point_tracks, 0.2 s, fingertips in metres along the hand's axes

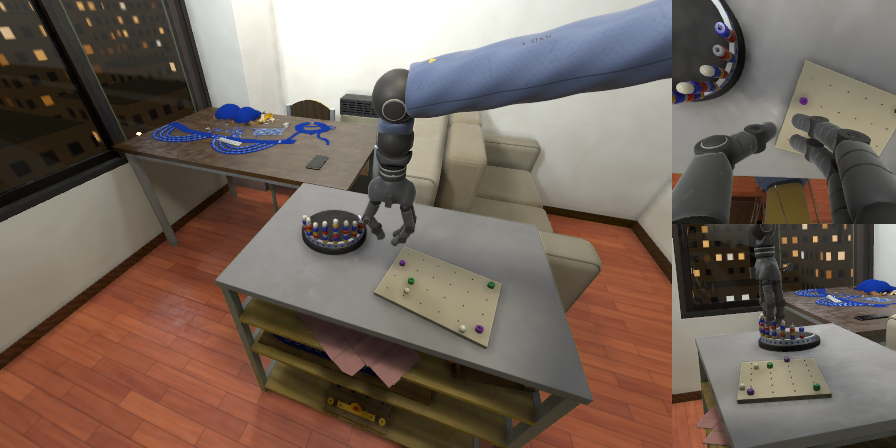R 141 27 750, 7 78 63, 95 14 -28, 17, tips 0 -21 176, 15 19 178, -15 18 178. Base. Camera 623, 0 -79 -62
0: (390.2, 195.5, 0.675)
1: (380.8, 232.1, 0.755)
2: (394.7, 234.2, 0.745)
3 thumb: (0.000, -0.021, 0.176)
4 index: (0.015, 0.019, 0.178)
5 middle: (-0.015, 0.018, 0.178)
base: (0.000, 0.000, 0.000)

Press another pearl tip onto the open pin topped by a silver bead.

0: (399.5, 200.1, 0.663)
1: (388.7, 235.4, 0.747)
2: (400.8, 241.2, 0.727)
4 index: (0.015, 0.020, 0.178)
5 middle: (-0.015, 0.019, 0.178)
